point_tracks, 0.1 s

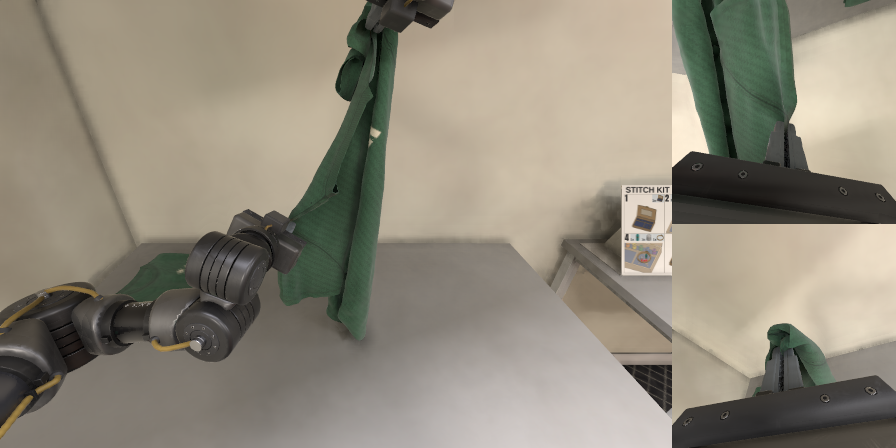R 60 -301 433, -23 -20 95, 94 19 27, 3. L -92 5 550, 17 -23 96, -87 -49 4, 3. Base. Head 0 30. Camera 663, 0 -87 -50
0: (415.3, -31.9, 0.319)
1: (368.3, 16.6, 0.430)
2: (382.3, 22.5, 0.436)
10: (259.3, 244.6, 0.435)
11: (280.7, 222.6, 0.551)
12: (291.2, 228.6, 0.550)
base: (0.000, 0.000, 0.000)
head: (-0.001, 0.524)

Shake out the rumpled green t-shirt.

0: (437.1, -33.0, 0.318)
1: (386.2, 15.5, 0.430)
2: (397.6, 22.8, 0.436)
10: (244.4, 229.2, 0.430)
11: (269.3, 209.5, 0.545)
12: (280.1, 217.7, 0.545)
head: (-0.001, 0.523)
